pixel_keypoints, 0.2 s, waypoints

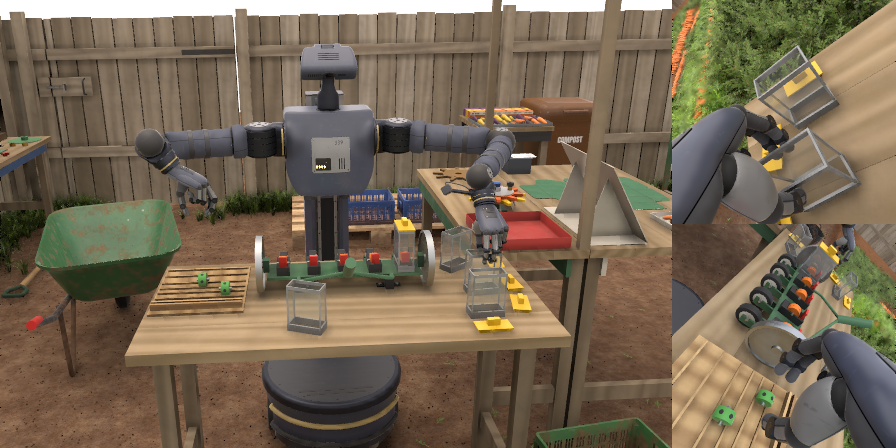R -381 -37 1722, 1 95 33, 100 -3 6, 42, tips 15 18 124, 24 75 125, 6 75 125, -10 40 66, -21 39 60. L 406 86 1717, 2 94 33, -17 -33 93, 39, tips 15 -19 124, 24 -73 125, 6 -73 125, -10 -40 63, -21 -39 57. Base. Camera 750, -1 -94 -33

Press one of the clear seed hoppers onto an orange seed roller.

R357415500351479500370478500t500499500i500500500m500500500r500500500l500500499 L649483500643541496649550504t502474493i499513497m500513496r500500498l500499499 B500500500
